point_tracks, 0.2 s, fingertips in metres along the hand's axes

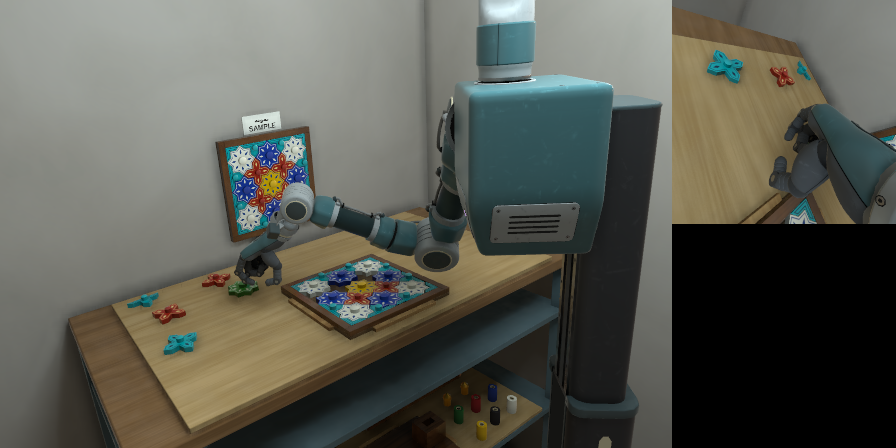R -171 143 1162, 8 94 33, -96 -1 27, 14, tips 18 27 106, 18 68 108, 6 43 74, -10 40 66, -21 39 60. Base. Camera 580, -8 -94 -33
0: (253.3, 236.5, 1.122)
1: (267.2, 285.6, 1.157)
2: (253.6, 285.0, 1.166)
3 thumb: (0.018, 0.027, 0.106)
4 index: (0.018, 0.068, 0.108)
5 middle: (0.006, 0.043, 0.074)
6 ring: (-0.010, 0.040, 0.066)
7 little: (-0.021, 0.039, 0.060)
base: (0.000, 0.000, 0.000)

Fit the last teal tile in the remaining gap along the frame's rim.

0: (253.1, 236.6, 1.122)
1: (267.1, 285.8, 1.157)
2: (253.5, 285.1, 1.166)
base: (0.043, 0.041, -0.002)
